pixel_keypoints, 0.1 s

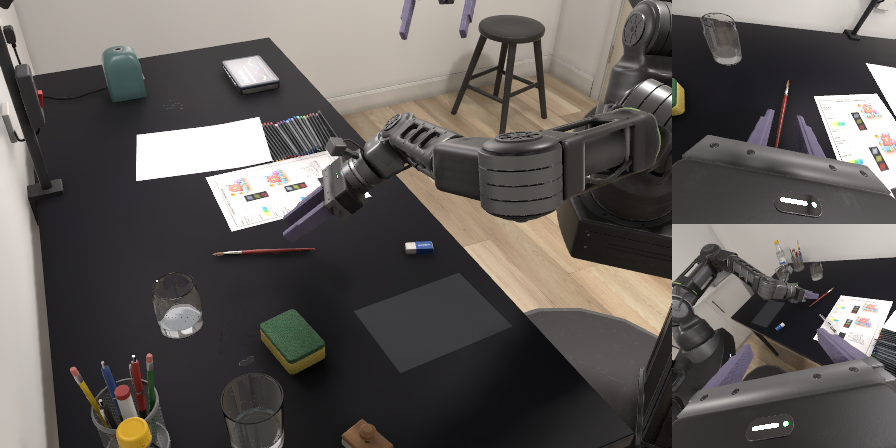R 193 -383 1303, -23 92 -32, -91 -9 40, 110. L -79 4 1181, -75 56 35, -7 -59 80, 36. Camera 766, -1 -80 -60

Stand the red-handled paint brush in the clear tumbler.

R606143500 L502453507452500502453521512
